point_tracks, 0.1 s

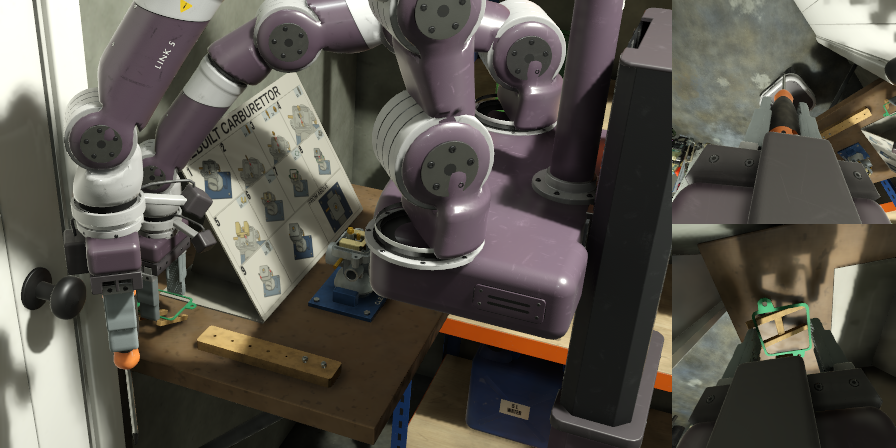R -264 114 1439, -3 87 49, 38 -44 82, 66. L -223 108 981, -2 88 48, -24 -47 85, 32. Base. Camera 852, 3 -88 -48
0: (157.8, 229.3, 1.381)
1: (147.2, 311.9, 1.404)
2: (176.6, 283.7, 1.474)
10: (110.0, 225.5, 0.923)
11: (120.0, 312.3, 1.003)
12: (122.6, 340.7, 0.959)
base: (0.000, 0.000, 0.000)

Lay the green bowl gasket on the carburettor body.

0: (180.9, 217.0, 1.355)
1: (171.6, 301.5, 1.378)
2: (198.3, 273.2, 1.448)
10: (110.6, 225.3, 0.923)
11: (120.5, 314.6, 0.999)
12: (122.6, 337.9, 0.962)
